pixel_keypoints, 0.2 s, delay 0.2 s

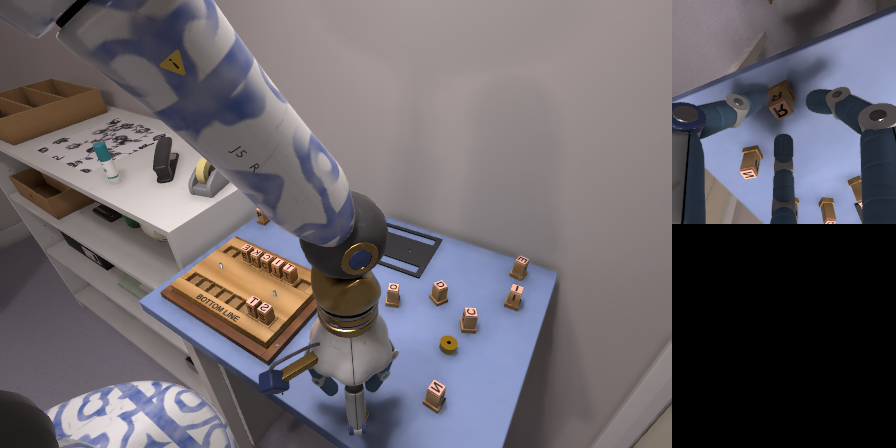R 21 210 470, 6 80 59, -7 -59 81, 41, tips 0 -29 146, 25 15 147, -25 14 146. Base. Camera 510, -6 -80 -60

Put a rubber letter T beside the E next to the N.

R514668515519783531515735496t500511500i490494500m510495500 B500500500
